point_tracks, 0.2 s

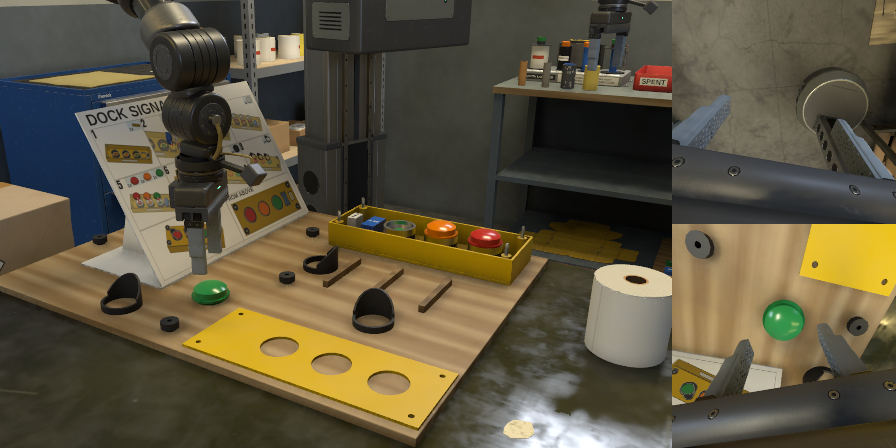R -192 47 960, 0 94 34, -9 34 -94, 70. L 653 -389 1562, 0 94 34, -75 23 -62, 110. Base. Camera 458, 0 -94 -34
0: (200.5, 176.7, 0.919)
1: (214.6, 243.1, 1.002)
2: (197.5, 266.6, 0.917)
10: (611.1, 10.6, 1.521)
11: (590.3, 64.7, 1.522)
12: (616.8, 60.7, 1.602)
base: (0.000, 0.000, 0.000)

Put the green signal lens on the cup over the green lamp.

0: (202.3, 198.0, 0.931)
1: (216.1, 261.8, 1.014)
2: (199.3, 286.7, 0.929)
10: (611.4, 10.7, 1.521)
11: (590.5, 64.8, 1.522)
12: (617.0, 60.8, 1.602)
